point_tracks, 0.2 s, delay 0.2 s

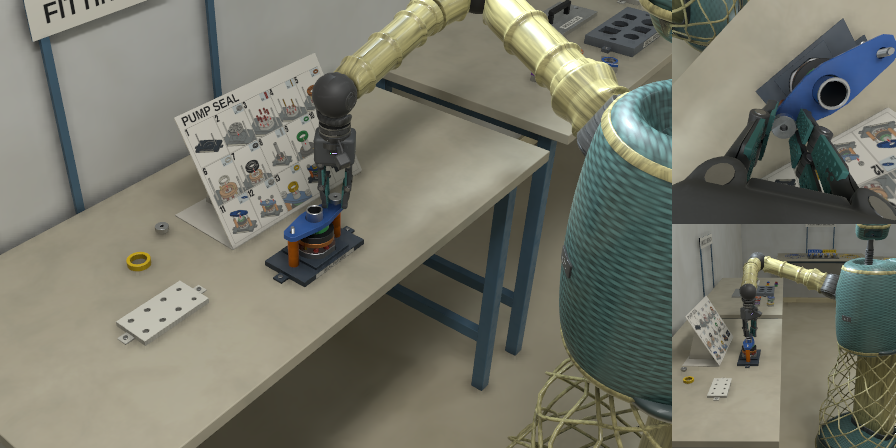R -1 -61 1787, 1 81 59, -100 -4 7, 27. Base. Camera 1112, 0 -81 -58
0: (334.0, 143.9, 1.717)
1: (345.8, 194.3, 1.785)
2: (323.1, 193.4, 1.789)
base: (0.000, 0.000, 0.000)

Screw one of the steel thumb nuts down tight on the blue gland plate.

0: (334.0, 143.3, 1.717)
1: (348.2, 193.8, 1.786)
2: (320.6, 193.0, 1.789)
